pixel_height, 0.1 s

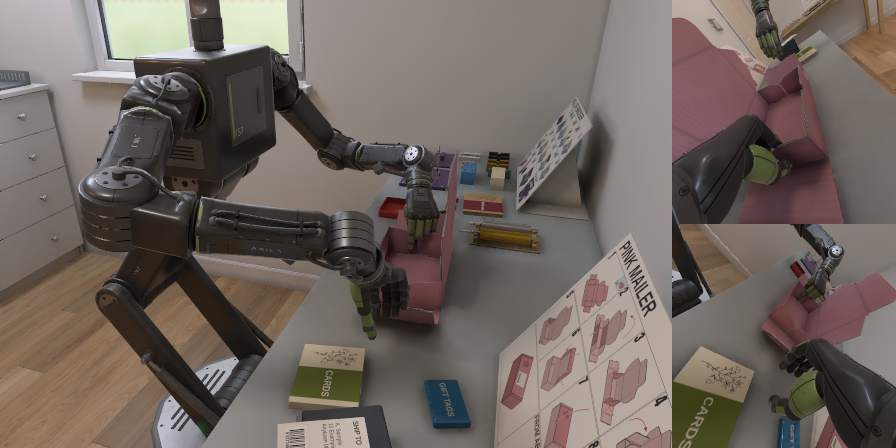R 62 497 685, 15 99 -6, 30 1 95, 43, tips 15 19 124, 21 76 125, 4 78 125, -12 78 122, -28 80 109. L 179 562 1083, -7 98 -19, 0 19 98, 0, tips 13 -40 123, 17 -51 125, 6 -45 62, -10 -42 56, -22 -42 51. Base. Camera 590, 0 42 91, 100 1 0

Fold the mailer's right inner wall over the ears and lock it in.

R376333062502500499496t500500500i500499501m500498500r500501500l500500500 L409249013501500502500t504485495i503516493m500500500r500500500l501500500
